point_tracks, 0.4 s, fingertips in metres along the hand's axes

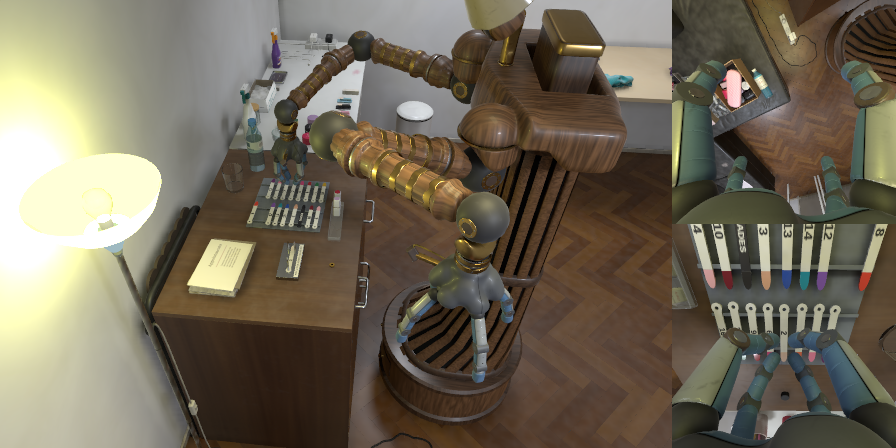R -168 -174 1902, 1 75 66, -63 -51 59, 25, tips 0 -22 179, 22 0 179, 0 22 179, -22 0 179. L 235 200 986, 1 74 67, -21 -65 73, 195, tips 0 110 179, 110 0 179, 0 -110 179, -110 0 179. Base. Camera 2062, 0 -74 -67
0: (288.5, 150.5, 1.822)
1: (294.2, 179.9, 1.888)
2: (287.4, 174.5, 1.915)
3 thumb: (0.000, -0.022, 0.179)
4 index: (0.022, 0.000, 0.179)
5 middle: (0.000, 0.022, 0.179)
6 ring: (-0.022, 0.000, 0.179)
10: (464.5, 284.0, 0.905)
11: (435.1, 283.8, 1.064)
12: (477.0, 372.0, 0.907)
13 thumb: (0.000, 0.110, 0.179)
14 index: (0.110, 0.000, 0.179)
15 middle: (0.000, -0.110, 0.179)
16 ring: (-0.110, 0.000, 0.179)
base: (0.000, 0.000, 0.000)

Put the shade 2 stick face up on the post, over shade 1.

0: (288.9, 155.3, 1.835)
1: (294.3, 184.2, 1.902)
2: (287.5, 178.7, 1.928)
10: (464.7, 284.7, 0.905)
11: (435.1, 284.4, 1.063)
12: (477.0, 372.7, 0.907)
